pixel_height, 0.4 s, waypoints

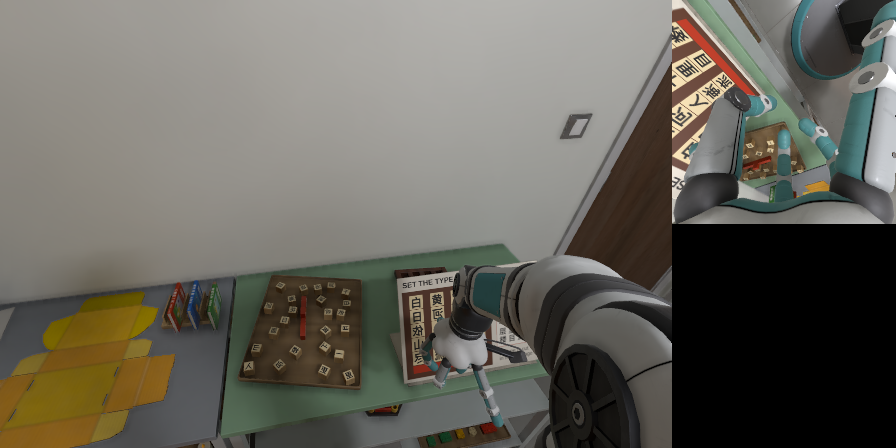R 239 639 360, 0 100 1, -98 0 -20, 39, tips 0 -27 146, 112 -36 130, 16 22 147, -16 23 146, -112 -36 130. Base. Camera 876, 0 58 81, 100 0 0

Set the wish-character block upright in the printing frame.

R447370237500500500501t500500500i502500499m500500500r500500500l498500499 B501512498
